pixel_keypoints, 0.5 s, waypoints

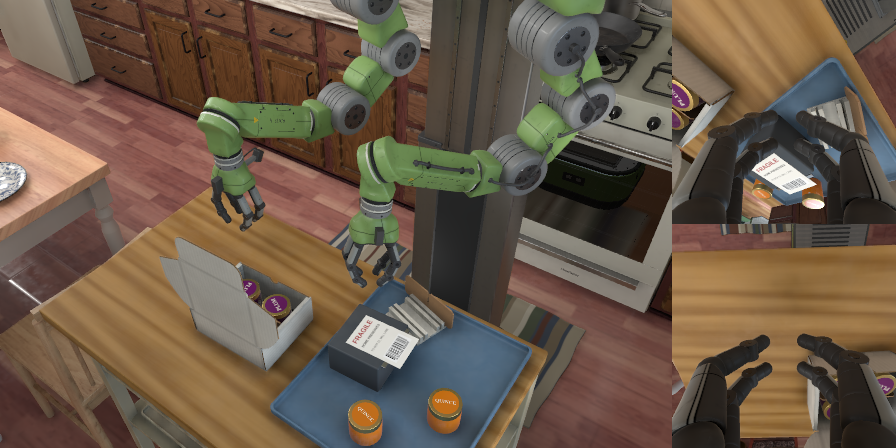R -212 -16 1355, 5 74 67, 80 37 -47, 30, tips 18 -23 146, 18 23 146, -18 23 147, -18 -23 147. L 65 103 1218, -6 85 52, 98 -4 18, 19, tips 19 21 146, 18 -15 146, -18 -14 146, -18 20 146. Base. Camera 1004, -4 -75 -67

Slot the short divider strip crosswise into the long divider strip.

R396424500396481501414495499t500500500i500501500m500500500r500500500 L598492502590563507582569502t500494499i500505498m500505498r500491499 B500501500
